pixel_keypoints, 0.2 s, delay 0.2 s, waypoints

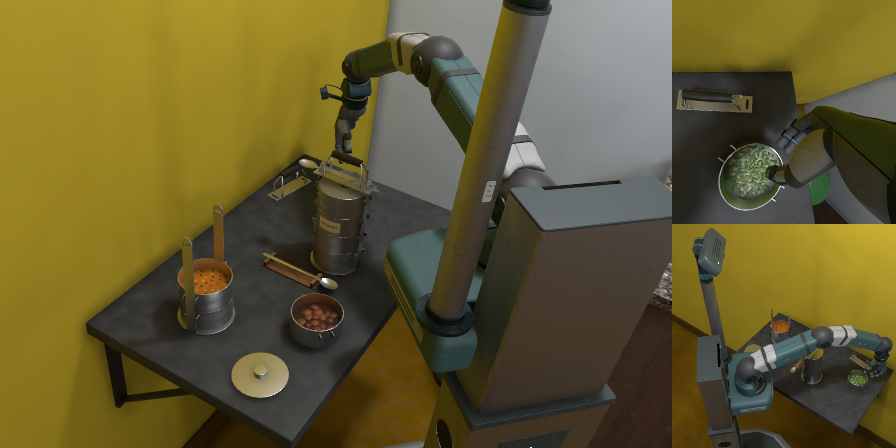R 24 -170 1673, 3 100 2, -19 -1 98, 32, tips 15 23 124, 21 71 125, 4 70 125. Base. Camera 964, 9 -79 -60

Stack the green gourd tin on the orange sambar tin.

R505345510509413508504416512t500499500i500500500m500500500 B500500500
